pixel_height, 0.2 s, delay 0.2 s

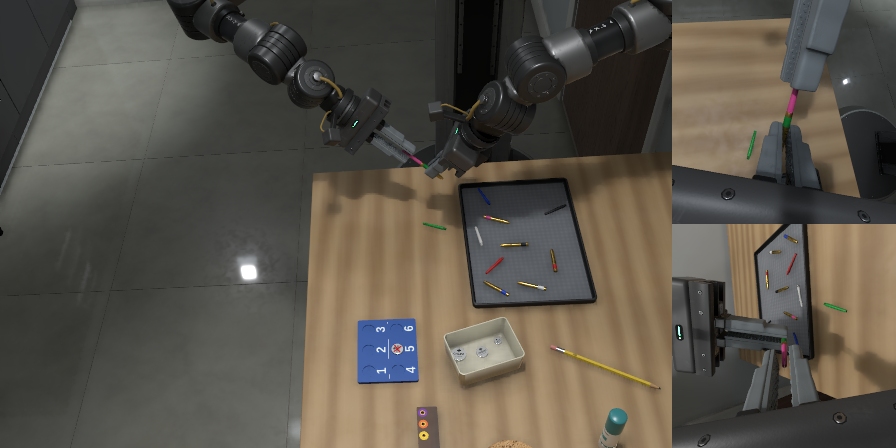R 28 958 989, 76 57 -30, -63 76 -14, 12. L 79 985 969, -53 82 21, 37 0 93, 6. Camera 1106, -8 75 65, 99 10 0

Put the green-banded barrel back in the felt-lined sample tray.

R404151148502501500488 L433168121500500500495
